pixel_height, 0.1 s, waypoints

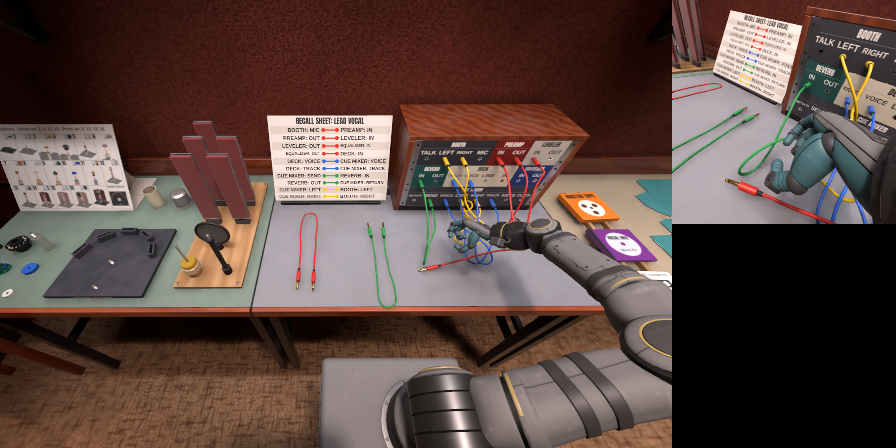R 327 597 453, -53 85 -4, -15 -5 99, 13, tips 14 21 91, 14 58 91, 5 37 63. Base. Head 0 49. Camera 710, 0 75 66, 100 0 0

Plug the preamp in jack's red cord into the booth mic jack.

R444256047496488499501t500499501i499501500m500500501 B500500500 E501500
